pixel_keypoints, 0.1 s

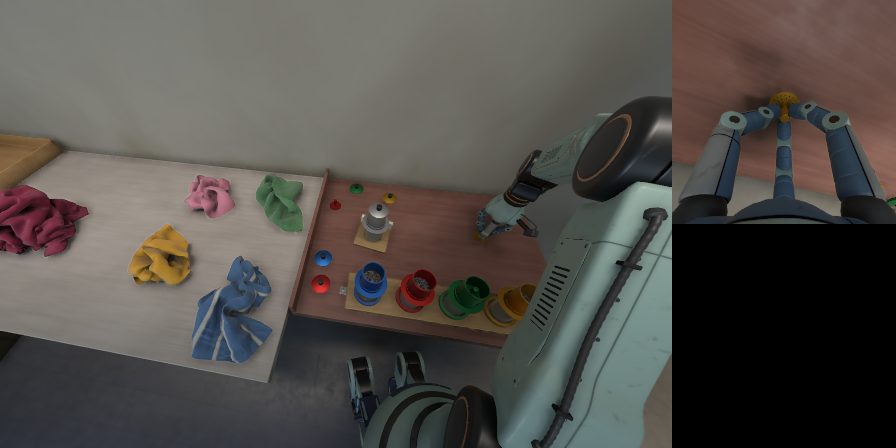R 480 25 721, 0 60 80, -97 -20 15, 12, tips 0 -13 147, 13 7 147, -12 7 147. Base. Camera 1426, 0 -60 -80

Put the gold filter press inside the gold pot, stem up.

R670473500650511501644509499t500506500i496497500m505497500
